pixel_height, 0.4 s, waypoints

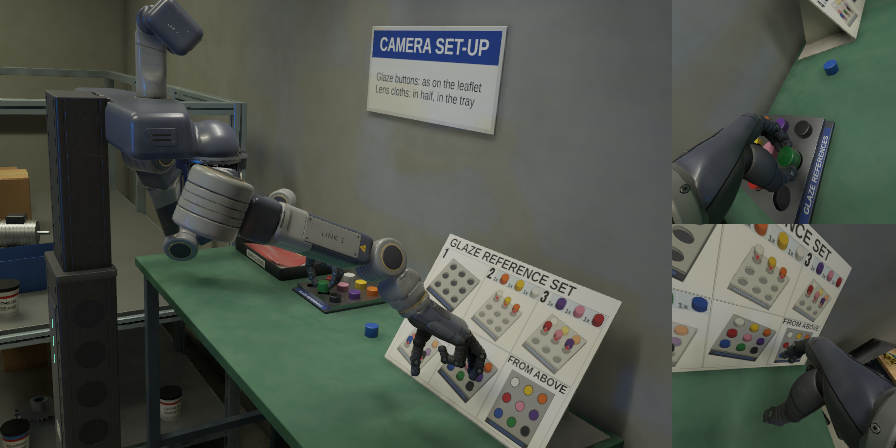R 220 520 1007, 7 100 4, 100 -7 -7, 83, tips 14 -2 124, 23 95 126, 6 95 126, -10 40 66, -22 39 59. L 3 580 1569, 7 100 -4, -97 8 23, 26, tips 15 -25 124, 24 -66 126, 6 -67 125, -10 -42 58, -22 -41 52. Base. Camera 627, 2 26 97, 100 -6 0

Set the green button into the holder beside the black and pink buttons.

R443369107500500500499t500500500i500499500m500500500r500500500l501500500 L323284041500500500485t501493498i500504499m500503499r500500500l501501500 B500500500
